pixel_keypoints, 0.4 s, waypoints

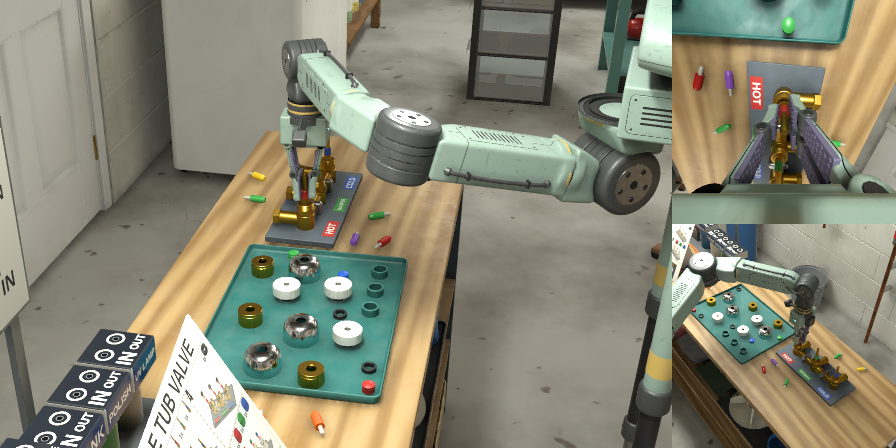R -57 -67 1760, -1 89 45, -99 -7 10, 12. Camera 869, 1 -88 -47

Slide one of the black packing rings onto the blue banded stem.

R468354500480447499456444500
